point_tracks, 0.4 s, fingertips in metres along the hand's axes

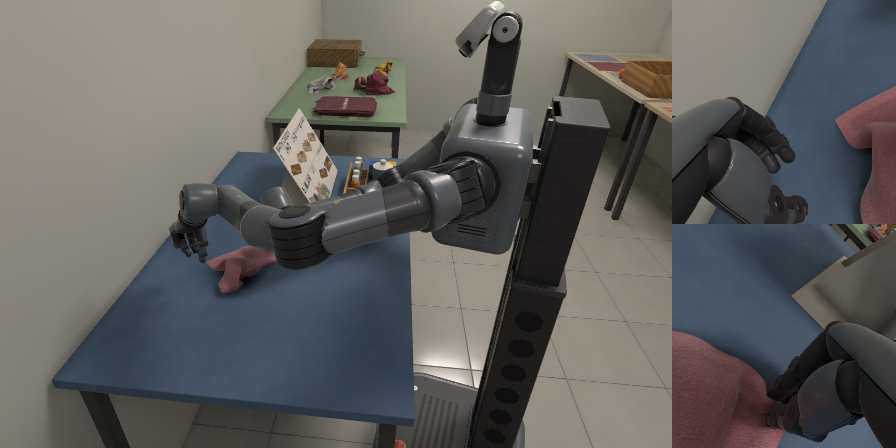R -179 62 1377, 1 87 49, -6 -49 87, 2, tips 16 34 125, 24 53 126, 6 52 126, -13 40 67. L -359 75 1151, 4 87 50, 72 32 -62, 33, tips 17 -22 123, 26 -71 124, 6 -72 124, -13 -40 67. Base. Camera 789, -1 -85 -52
0: (273.9, 208.5, 1.318)
1: (276.7, 245.0, 1.368)
2: (277.1, 241.2, 1.387)
3 thumb: (0.016, 0.034, 0.125)
4 index: (0.024, 0.053, 0.126)
5 middle: (0.006, 0.052, 0.126)
6 ring: (-0.013, 0.040, 0.067)
10: (186.3, 211.3, 1.092)
11: (201.2, 256.0, 1.135)
12: (190.3, 248.5, 1.168)
13 thumb: (0.017, -0.022, 0.123)
14 index: (0.026, -0.071, 0.124)
15 middle: (0.006, -0.072, 0.124)
16 ring: (-0.013, -0.040, 0.067)
base: (0.000, 0.000, 0.000)

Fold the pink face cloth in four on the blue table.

0: (274.0, 208.7, 1.318)
1: (276.9, 244.9, 1.368)
2: (277.1, 241.5, 1.386)
3 thumb: (0.020, 0.069, 0.110)
4 index: (0.023, 0.036, 0.118)
5 middle: (0.006, 0.040, 0.117)
6 ring: (-0.013, 0.040, 0.062)
10: (186.3, 211.3, 1.093)
11: (201.2, 256.1, 1.136)
12: (190.3, 248.6, 1.169)
14 index: (0.025, -0.071, 0.124)
